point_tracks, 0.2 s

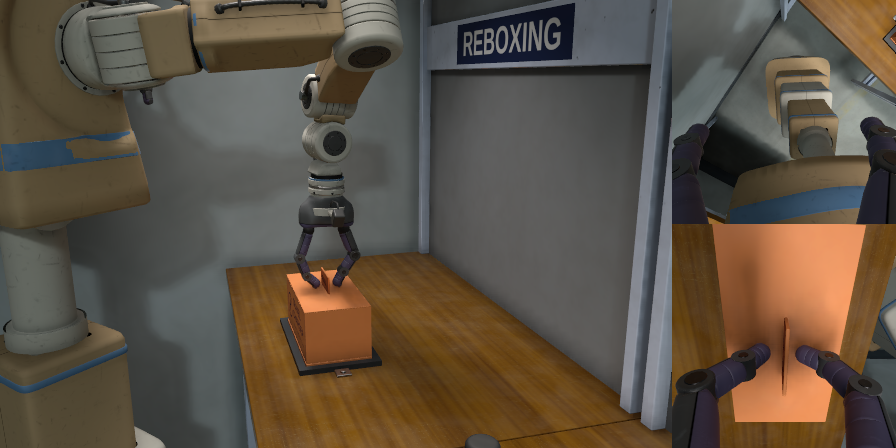R -17 94 1064, -1 97 23, -98 4 -22, 21, tips 0 -20 146, 0 18 146. L -412 -247 1206, 2 97 24, 80 12 -59, 126, tips 0 75 146, 0 -74 147. Base. Camera 459, -2 -97 -24
0: (325.4, 209.5, 1.036)
1: (336.6, 277.4, 1.068)
2: (313.2, 278.8, 1.060)
3: (0.000, -0.020, 0.146)
4: (0.000, 0.018, 0.146)
10: (116.4, 31.4, 1.178)
11: (146.4, 96.1, 1.163)
12: (101.1, 95.8, 1.249)
13: (0.000, 0.075, 0.146)
14: (0.000, -0.074, 0.147)
base: (0.000, 0.000, 0.000)

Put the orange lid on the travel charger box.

0: (325.2, 192.9, 1.029)
1: (345.5, 261.2, 1.065)
2: (303.7, 263.5, 1.049)
3: (0.000, -0.036, 0.146)
4: (0.000, 0.033, 0.146)
10: (116.4, 31.4, 1.178)
11: (146.3, 96.1, 1.163)
12: (101.0, 95.8, 1.249)
